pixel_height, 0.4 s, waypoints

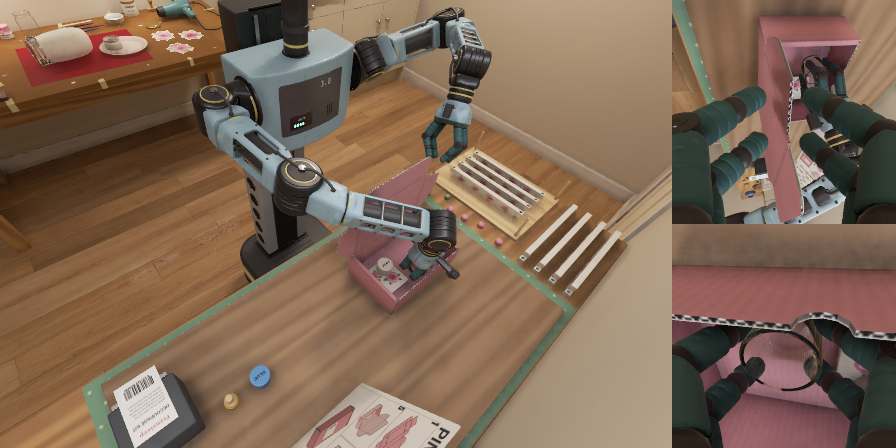R 268 734 476, 9 97 23, -76 22 -61, 35, tips 19 -24 130, 19 27 131, -19 23 131, -19 -23 131. L 301 528 679, -17 87 -47, 72 -22 -66, 23, tips 19 20 131, 19 -19 131, -19 -20 131, -19 20 131. Base. Camera 782, 5 77 64, 100 -6 0

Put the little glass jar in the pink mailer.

R417265043500500500514t500492500i500508500m500510500r500490500 L439154255500500500501t500500500i500500500m500500500r500500500 B500500500
